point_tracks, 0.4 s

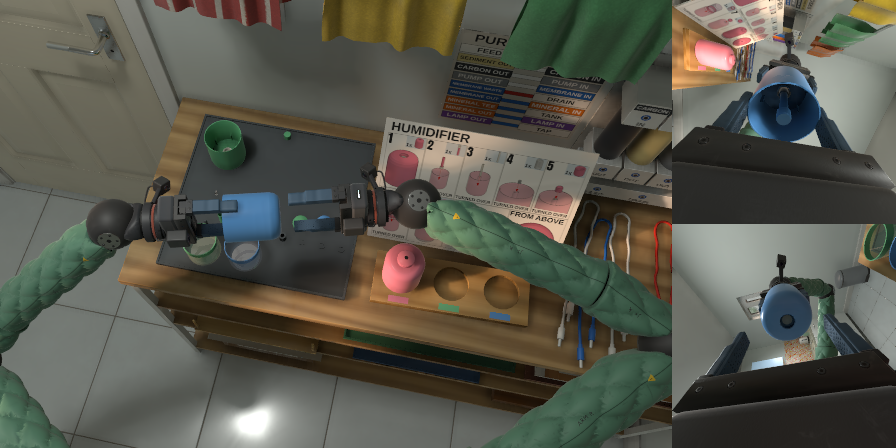R -66 -19 1101, -100 8 0, 3 39 92, 104. L -180 -11 1101, 100 -5 6, 3 -40 -92, 83. Base. Camera 1330, 0 -39 -92
0: (365.3, 207.0, 1.101)
1: (294.1, 197.0, 1.044)
2: (300.0, 226.0, 1.158)
10: (163.5, 220.4, 1.094)
11: (229.1, 204.2, 1.054)
12: (236.0, 228.2, 1.149)
base: (0.000, 0.000, 0.000)

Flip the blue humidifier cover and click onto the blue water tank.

0: (362.3, 208.3, 1.103)
1: (292.1, 197.0, 1.042)
2: (296.0, 226.5, 1.156)
10: (162.2, 220.7, 1.094)
11: (226.8, 205.0, 1.054)
12: (235.0, 226.6, 1.139)
